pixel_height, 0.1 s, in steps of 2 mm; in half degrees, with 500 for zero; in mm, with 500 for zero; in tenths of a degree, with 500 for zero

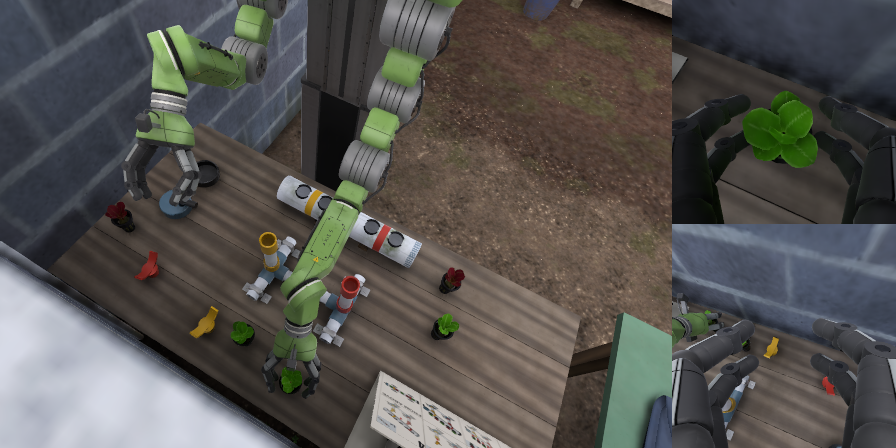R -276 623 396, -11 62 -78, -99 0 13, 50, tips 19 -33 147, 18 33 147, -18 33 147, -18 -33 147. L -28 958 111, -9 76 -64, -99 0 14, 60, tips 18 38 147, 18 -38 146, -18 -37 146, -18 38 146. Base. Camera 1825, 7 87 49, 100 -8 0

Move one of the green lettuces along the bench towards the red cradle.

R160194602500500500499t500500500i500500500m500501500r500500500 L289385433500500500501t500500500i500500500m500500500r500500500 B500500500
